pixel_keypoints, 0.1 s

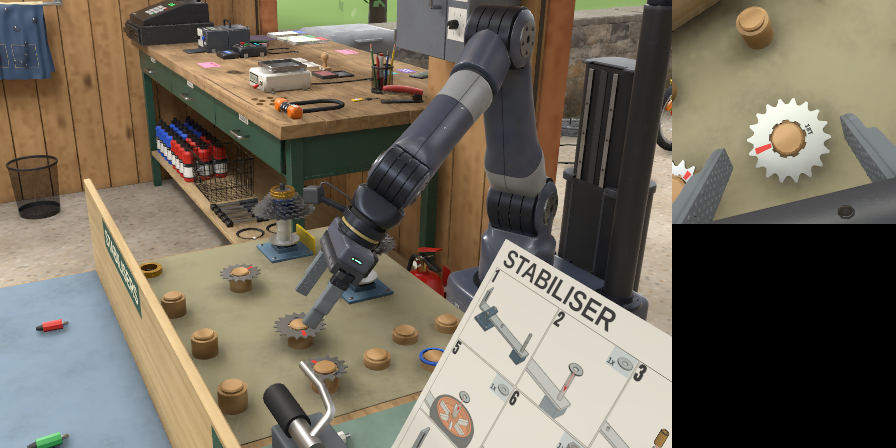R -40 114 1086, -56 79 23, -15 -37 92, 91. Base. Camera 1457, -1 -93 -37

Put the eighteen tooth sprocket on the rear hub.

R517521501 B500500500
